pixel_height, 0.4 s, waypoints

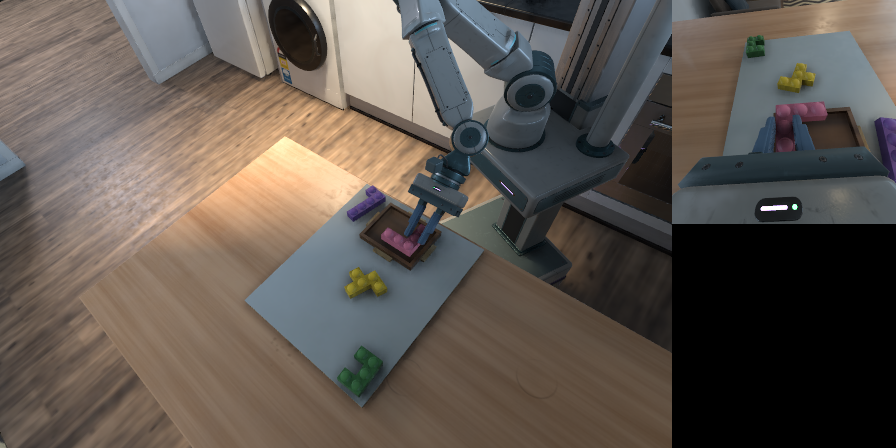R 90 708 487, -51 62 -59, -75 1 66, 24. Base. Camera 783, -9 80 60, 99 12 0

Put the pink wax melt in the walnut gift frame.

R416236066500500500476
